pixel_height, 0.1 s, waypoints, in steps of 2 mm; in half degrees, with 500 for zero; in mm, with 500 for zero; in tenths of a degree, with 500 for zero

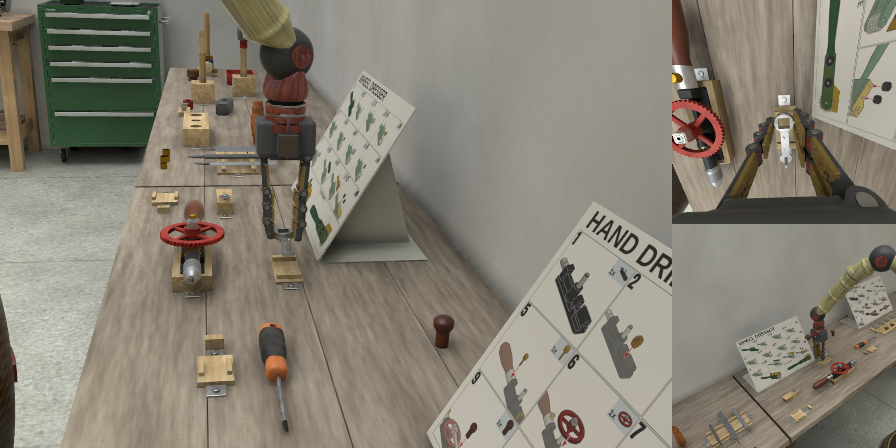R -70 408 1113, 0 100 0, 98 0 17, 30. Base. Camera 1255, 1 34 94, 100 -4 0

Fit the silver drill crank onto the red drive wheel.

R264197449500500500471 B500500500
